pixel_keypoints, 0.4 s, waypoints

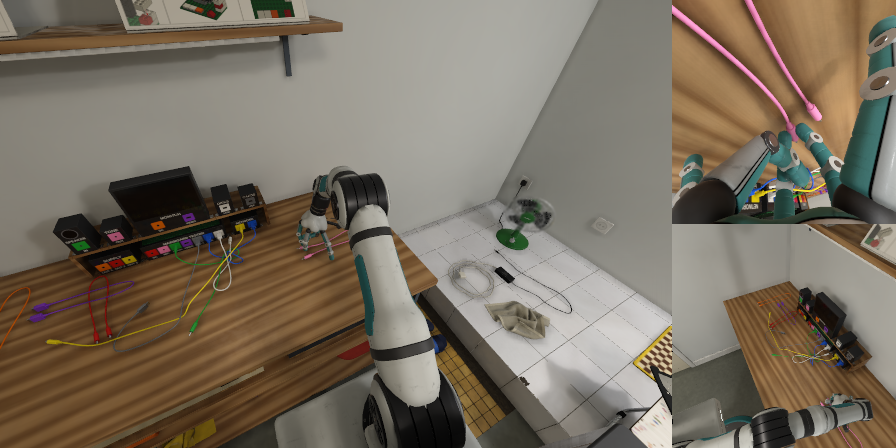R -111 78 1026, -29 81 50, -78 11 -62, 26, tips 0 28 100, 112 -36 129, 15 16 151, -7 11 147, -112 -36 129. Base. Camera 783, 0 -73 -68

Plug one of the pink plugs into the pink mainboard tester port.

R479486490475524487467525494t500500500i500500500m495498499r498500499l500500500 B500500500
